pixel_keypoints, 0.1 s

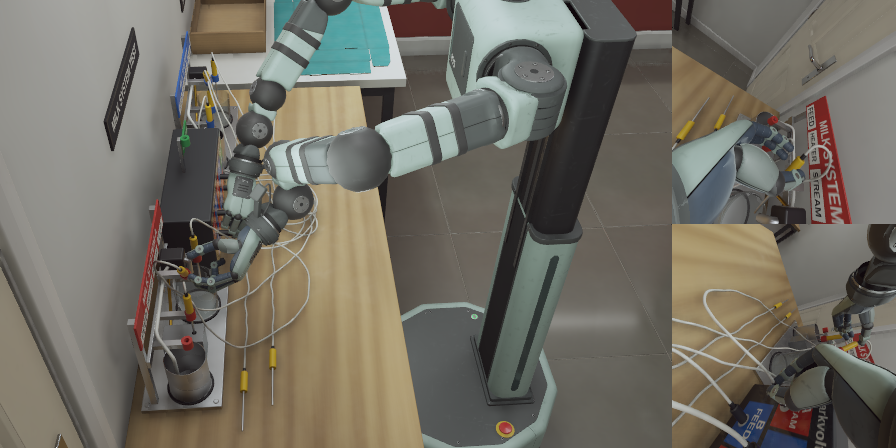R -198 14 1366, -35 70 63, 5 68 -73, 0, tips 14 32 104, 14 46 105, 5 36 61, -8 34 54. L -235 70 1160, -99 12 -5, -13 -97 21, 24, tips 12 -21 104, 20 -58 105, 5 -57 105, -9 -34 56. Base. Camera 1039, 1 -73 -68

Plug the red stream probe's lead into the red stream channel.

R415442500399504500398514500t501519493i503484493m500500497r500500499 L441539500368535499371570500t500500500i500501500m500501500r500500500 B500500500
